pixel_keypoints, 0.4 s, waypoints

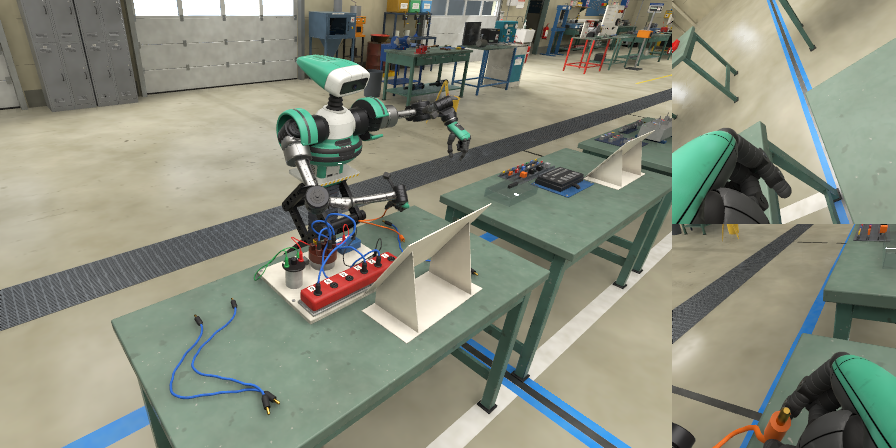R 235 -77 1885, -46 43 78, 74 -31 60, 3, tips 16 36 124, 16 63 125, 7 45 64, -10 42 57, -22 41 52. L 505 -286 1785, -4 88 47, -75 -34 57, 16, tips 15 -25 124, 15 -68 125, 7 -44 74, -10 -40 66, -21 -39 59. Base. Camera 917, 4 -88 -48

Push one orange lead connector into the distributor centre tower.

R571447475558468482559468478t500506499i501494498m500500500r500500500l500500500 L623355500613395502623400498t500500500i500500500m500500499r500500500l501499499 B500500500
